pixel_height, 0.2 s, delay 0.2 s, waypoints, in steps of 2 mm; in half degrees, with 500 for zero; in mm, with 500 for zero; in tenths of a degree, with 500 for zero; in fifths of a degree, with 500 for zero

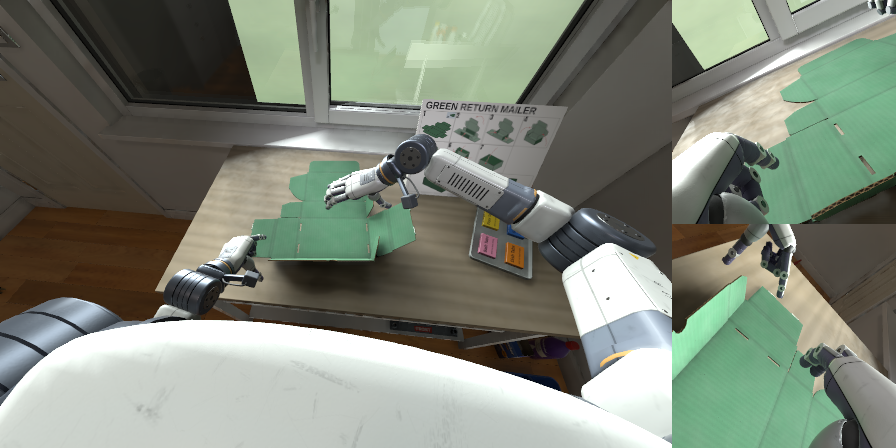R 61 510 385, 0 99 11, -100 0 1, 96, tips 15 -36 106, 21 130 107, 4 130 109, -13 131 105, -31 125 83. L -209 585 270, 24 95 22, 4 21 -98, 71, tips 15 12 123, 15 -106 124, 6 -44 75, -10 -40 70, -21 -39 62. Base. Head 10 57. Camera 1376, 0 84 54, 100 0 0

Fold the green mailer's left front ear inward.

R356208430501502500500t500512510i500488510m500487510r500487510l503489512 L261256395501502500483t501487501i500511502m500500499r500500496l500500498 B500500500 E501499
